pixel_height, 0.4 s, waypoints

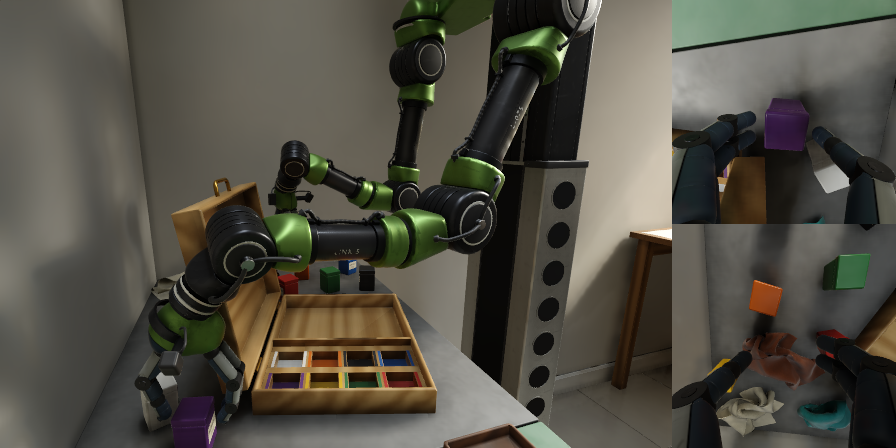R -143 261 970, 0 100 0, 54 0 -84, 70, tips 0 -44 145, 12 43 146, -12 42 146. L -188 339 404, -1 100 0, -100 -1 -7, 62, tips 0 40 146, 12 -38 146, -12 -38 146. Base. Camera 399, 0 22 98, 100 0 0

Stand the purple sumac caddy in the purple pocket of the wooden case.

R285238138500500500501t500500500i500500500m500500500 L194406060500500500487t500492500i500507500m500507500 B500500500
